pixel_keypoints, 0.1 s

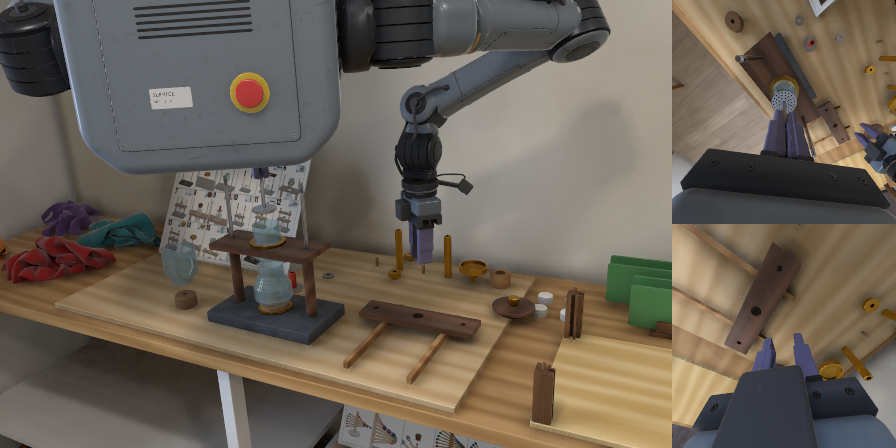R 168 59 1234, 6 95 32, -24 -29 92, 28. L -144 -101 1196, 7 94 32, 96 -15 23, 6. Base. Camera 611, -7 -94 -33

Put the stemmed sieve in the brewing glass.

R583456500 L418332503430423502419426503 B500500500
